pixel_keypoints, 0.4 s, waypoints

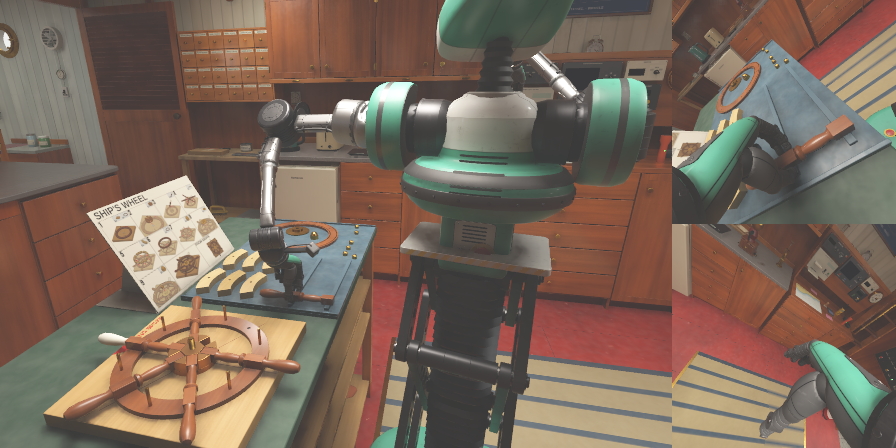R 551 -388 1314, 2 94 33, 43 -31 85, 96, tips 15 -12 123, 21 106 124, 4 106 125, -13 107 122, -28 104 102. L -114 182 1047, 1 94 34, -23 33 -92, 25, tips 15 -27 124, 23 -67 126, 6 -67 125, -10 -41 66, -21 -39 60. Base. Camera 558, -2 -94 -34

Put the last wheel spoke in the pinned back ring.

R669265500663325500666322500 L454539500454607505458597496t500495500i500505500m500505500r500500500l500500500 B500500500
